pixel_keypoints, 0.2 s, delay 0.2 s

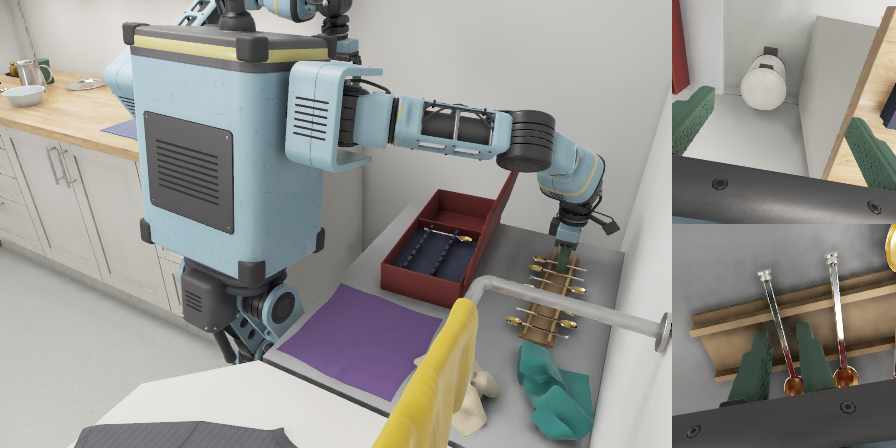R 557 96 1249, 3 87 50, -51 44 -74, 22. L 1 -361 1339, 3 86 50, -83 -26 49, 110. Base. Camera 750, -2 -86 -50

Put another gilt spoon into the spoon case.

R734495501726552501723564501 L498223500
